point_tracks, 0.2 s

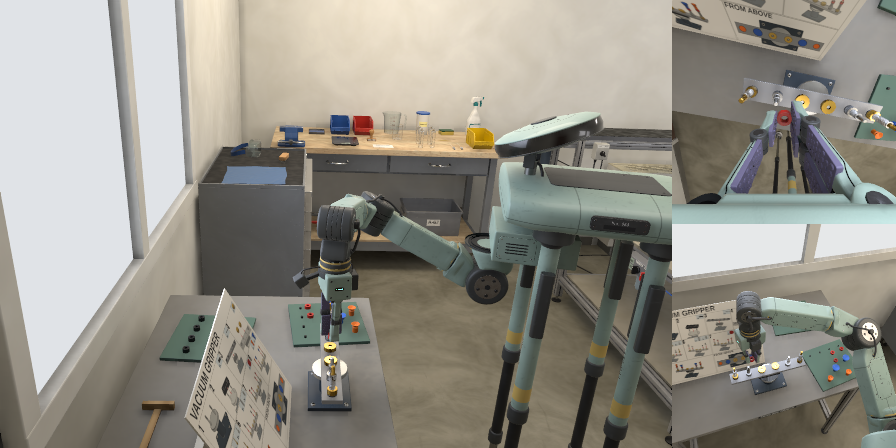R -7 227 1214, -3 93 37, -23 -36 90, 17. Base. Camera 860, 4 -93 -36
0: (333.7, 278.9, 1.170)
1: (333.8, 333.8, 1.197)
2: (329.9, 324.6, 1.230)
base: (0.000, 0.000, 0.000)

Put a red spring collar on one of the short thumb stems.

0: (332.4, 286.1, 1.161)
1: (331.3, 339.2, 1.195)
2: (329.2, 334.2, 1.213)
